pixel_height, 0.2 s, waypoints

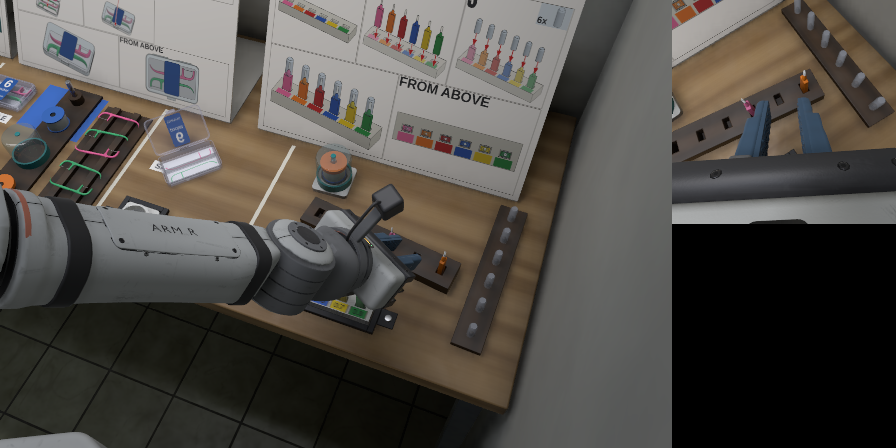R 59 646 370, 53 71 46, 63 3 -78, 24. Base. Camera 741, -3 84 54, 100 3 0

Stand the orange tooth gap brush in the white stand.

R432256089500466496500 B500500500
